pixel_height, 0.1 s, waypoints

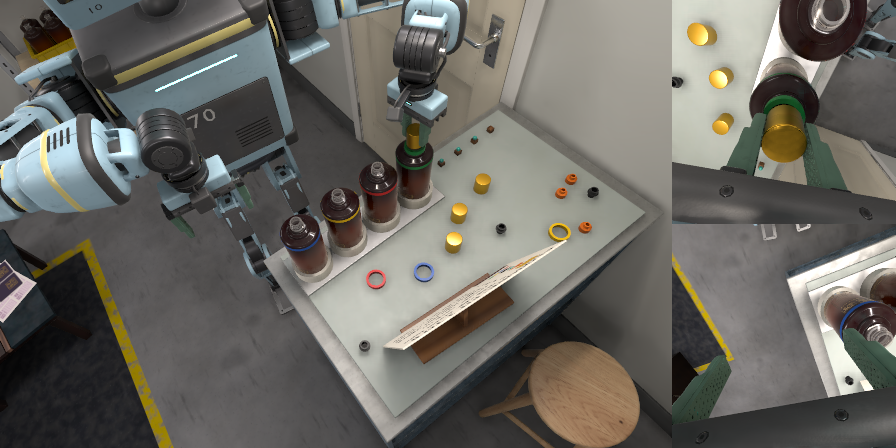R -308 622 412, 0 100 1, 89 0 46, 110. L 76 671 612, 0 100 0, -69 0 72, 35. Base. Camera 910, -12 85 51, 99 14 0

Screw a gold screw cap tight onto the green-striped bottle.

R218215288499500500500 L414135235501574500465 B501500500
